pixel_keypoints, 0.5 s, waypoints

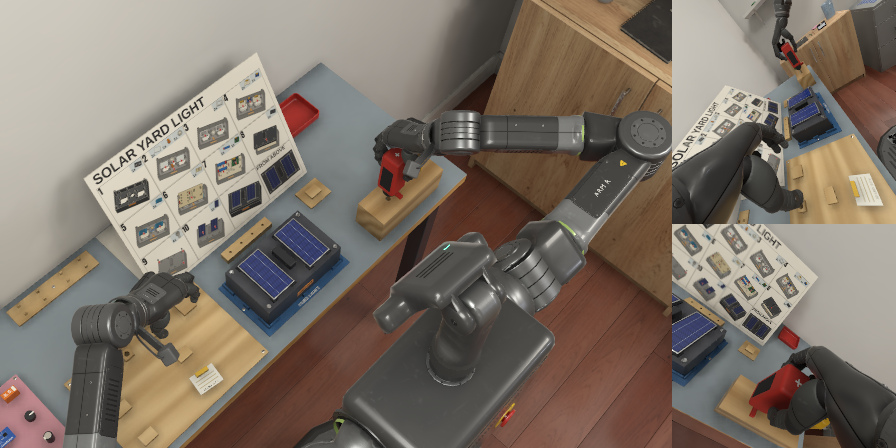R 115 -112 1635, -6 50 86, -73 -61 31, 41, tips 15 16 124, 24 72 125, 6 73 125, -10 40 66, -21 39 60. L -277 156 1466, 1 40 92, -52 79 -34, 63, tips 15 -8 125, 24 -86 126, 6 -86 125, -10 -40 66, -22 -39 60. Base. Camera 2347, 6 -50 -86

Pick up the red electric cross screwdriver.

R566357500563420503552406497t502529492i499486497m500486496r500500497l500500498 L327598500t500500500i500501500m500500500r500500500l501500499 B500500500
